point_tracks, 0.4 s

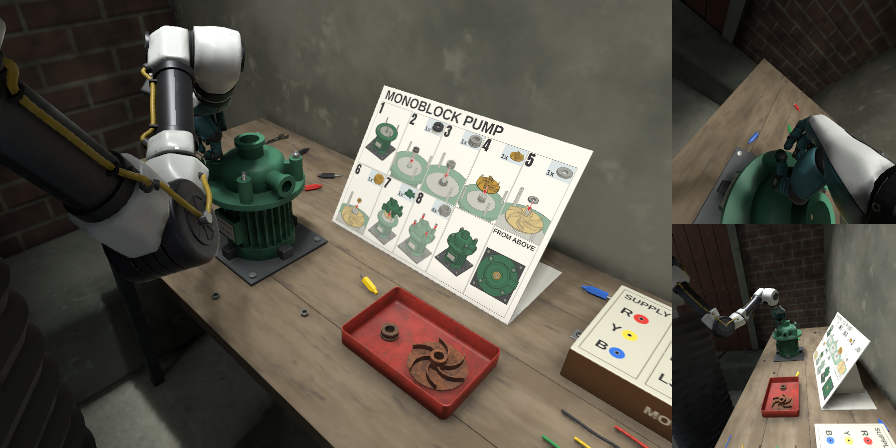R -231 -122 885, 10 82 56, -63 -39 68, 9, tips 17 30 106, 18 65 108, 6 44 74, -10 41 66, -21 39 60. Base. Camera 592, -1 -82 -57
0: (190.5, 91.8, 0.817)
1: (211.7, 158.4, 0.875)
2: (204.5, 153.7, 0.895)
3: (0.017, 0.030, 0.106)
4: (0.018, 0.065, 0.108)
5: (0.006, 0.044, 0.074)
6: (-0.010, 0.041, 0.066)
7: (-0.021, 0.039, 0.060)
base: (0.000, 0.000, 0.000)

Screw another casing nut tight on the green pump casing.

0: (191.3, 92.4, 0.819)
1: (211.3, 159.3, 0.876)
2: (205.8, 154.1, 0.897)
4: (0.018, 0.064, 0.107)
